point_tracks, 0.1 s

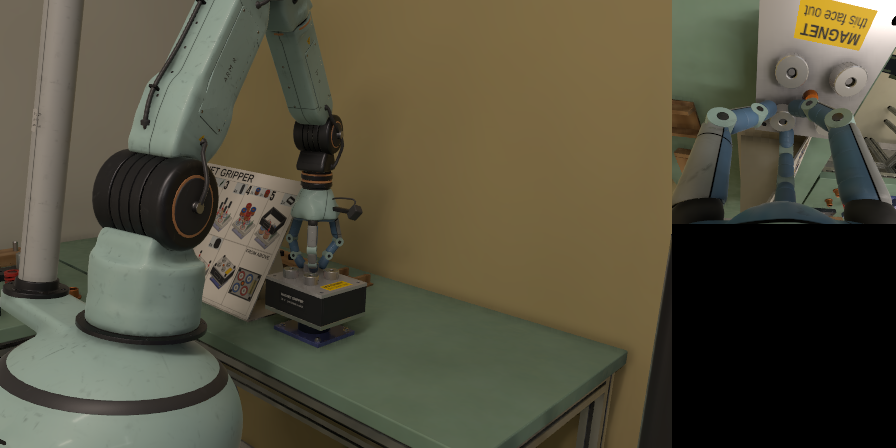R -44 76 1261, -4 97 23, -90 6 -43, 23, tips 0 -17 146, 14 6 146, -20 15 146. Base. Camera 472, 5 -98 -22
0: (314.8, 201.5, 1.234)
1: (322.5, 261.2, 1.270)
2: (302.4, 263.0, 1.252)
3: (0.000, -0.017, 0.146)
4: (0.014, 0.006, 0.146)
5: (-0.020, 0.015, 0.146)
base: (0.000, 0.000, 0.000)

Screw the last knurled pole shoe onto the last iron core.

0: (314.9, 201.2, 1.235)
1: (319.9, 262.2, 1.262)
2: (305.8, 261.5, 1.263)
3: (0.000, -0.008, 0.141)
4: (-0.003, 0.000, 0.137)
5: (-0.006, 0.001, 0.138)
